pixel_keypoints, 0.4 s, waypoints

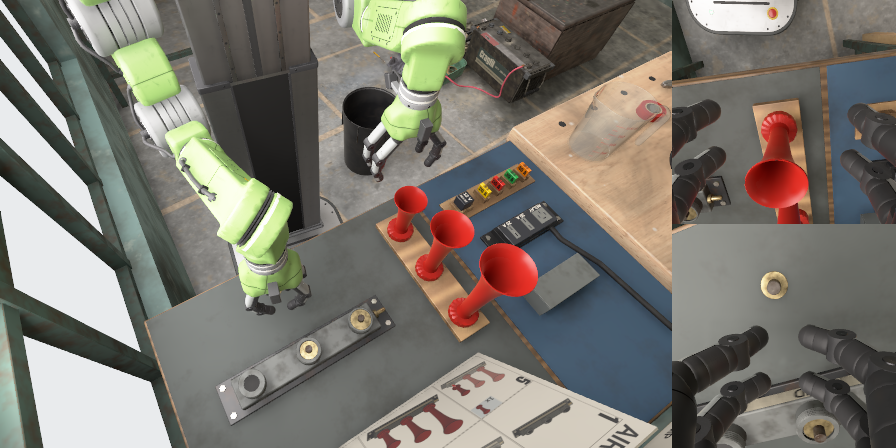R -100 128 670, -1 54 84, 97 -19 14, 19, tips 18 -18 147, 18 18 147, -18 18 146, -18 -18 147. L 120 -118 710, -2 50 86, 93 -30 20, 85, tips 18 50 147, 18 -50 147, -18 -50 147, -18 50 147. Base. Camera 715, 3 -50 -86

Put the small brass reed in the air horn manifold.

R429555557429602550448595548t500500500i500500500m500499500r500500500 L576332500588393500537415500t500500500i500500499m500500499r500500499 B500500500
